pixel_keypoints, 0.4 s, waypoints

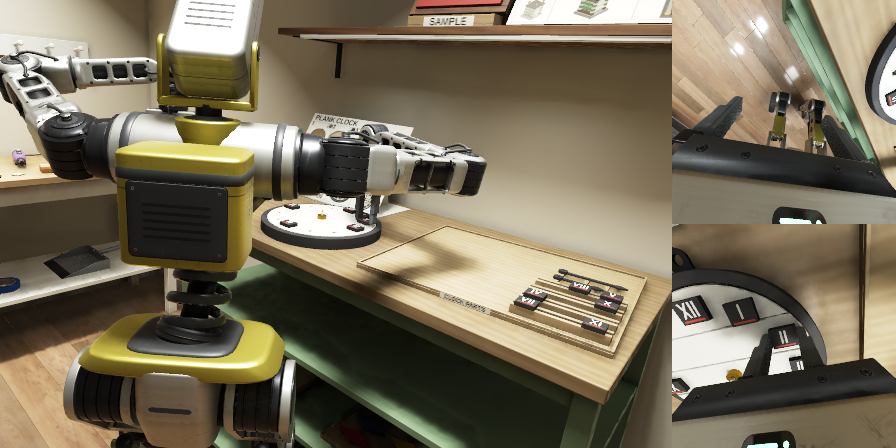R 78 -17 1247, -8 95 29, 73 26 -64, 35. L -375 -142 1113, -8 95 29, 100 8 2, 110. Base. Camera 388, 8 -95 -29

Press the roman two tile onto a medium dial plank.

R532432505525498496531501514 L338329500 B500500500
